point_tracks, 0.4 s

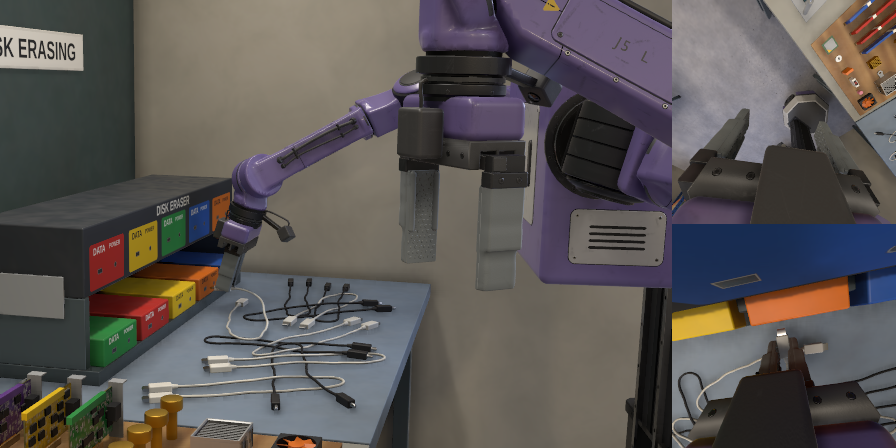R -206 109 1687, -30 93 21, 19 -16 97, 16. L 90 27 683, -2 99 16, -44 -15 89, 94. Base. Camera 1292, 2 -99 -16
0: (243.0, 221.8, 1.662)
1: (222.3, 283.4, 1.670)
2: (228.1, 279.2, 1.704)
10: (460.9, 99.0, 0.664)
11: (414.9, 245.1, 0.734)
12: (498.7, 273.2, 0.633)
base: (0.000, 0.000, 0.000)

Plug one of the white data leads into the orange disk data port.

0: (237.1, 221.5, 1.665)
1: (217.7, 282.0, 1.680)
2: (221.1, 279.7, 1.699)
10: (461.0, 99.0, 0.664)
11: (414.9, 245.0, 0.734)
12: (498.8, 273.2, 0.633)
